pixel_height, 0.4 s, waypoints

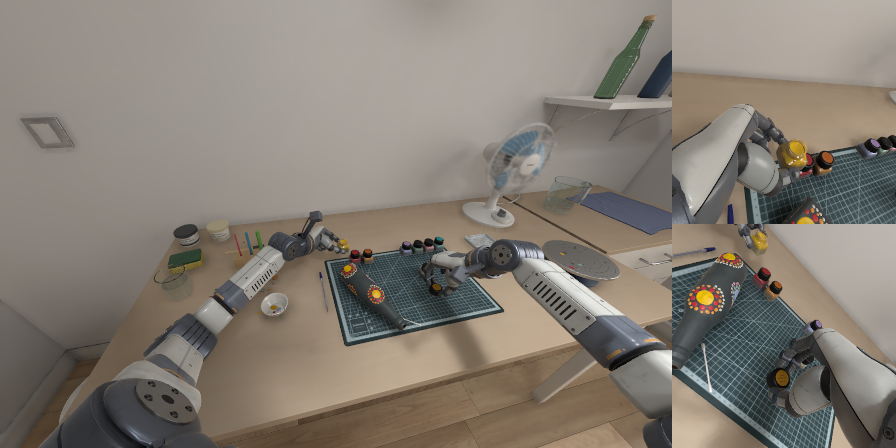R 264 462 392, 0 100 1, -38 -1 93, 24, tips 15 28 124, 24 67 125, 6 67 125, -10 43 56, -22 42 51. L 13 457 554, 77 62 15, 20 -1 -98, 17, tips 14 -25 124, 15 -67 125, 7 -45 62, -10 -43 56, -22 -42 51. Camera 543, 0 56 83, 100 0 0

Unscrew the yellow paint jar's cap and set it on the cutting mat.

R431295035500510500485t501513496i499493498m500494498r500500500l500500500 L338256032501498500485t506458482i507539481m500500500r500500500l501501501
